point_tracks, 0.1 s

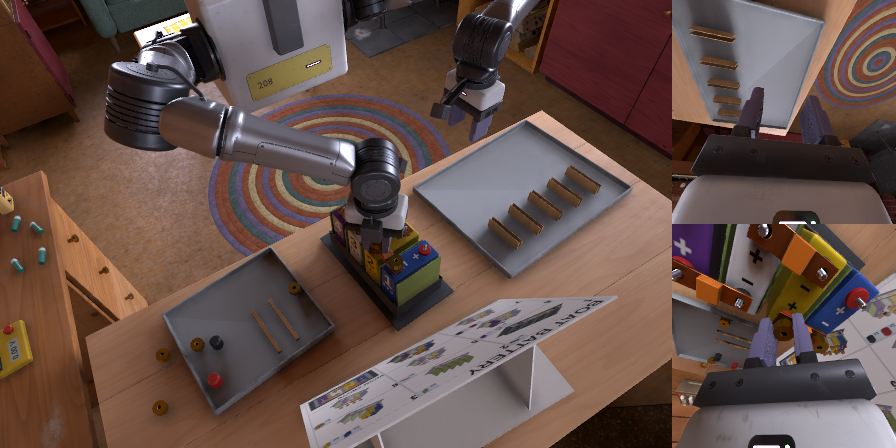R 74 28 792, 10 61 79, 96 15 -23, 22. L 254 -192 864, 10 61 79, -56 -62 55, 47. Base. Camera 799, -10 -61 -79
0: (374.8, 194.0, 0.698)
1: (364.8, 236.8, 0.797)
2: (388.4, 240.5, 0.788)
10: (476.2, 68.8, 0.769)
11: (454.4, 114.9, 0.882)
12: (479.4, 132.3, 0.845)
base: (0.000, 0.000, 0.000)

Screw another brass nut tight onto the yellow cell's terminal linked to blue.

0: (374.9, 194.0, 0.698)
1: (360.8, 236.1, 0.799)
2: (392.7, 241.1, 0.786)
10: (476.3, 68.8, 0.769)
11: (454.5, 115.0, 0.882)
12: (479.4, 132.3, 0.845)
